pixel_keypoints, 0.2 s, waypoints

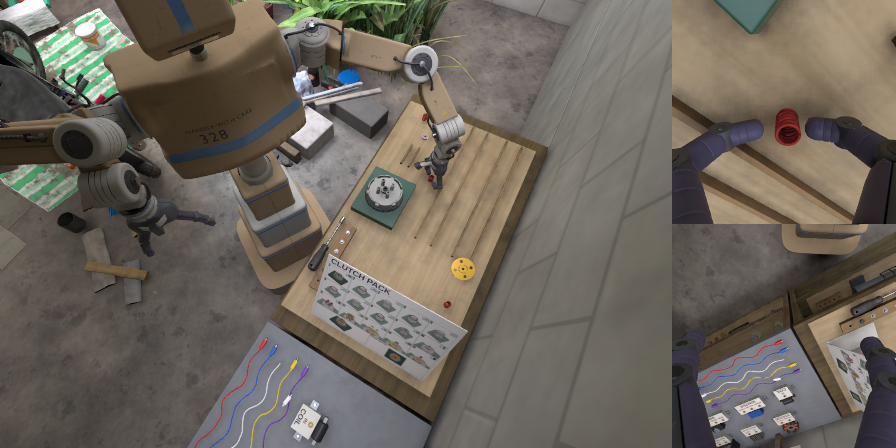R -355 29 748, 4 39 92, 88 -46 16, 126, tips 0 -74 146, 0 74 147. L 360 -169 1246, 4 38 92, -25 -89 38, 30, tips 0 24 130, 0 -23 131. Base. Camera 1961, -4 -39 -92

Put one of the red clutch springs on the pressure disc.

R316485500 L601406500592426498594439502t500497500i500502499
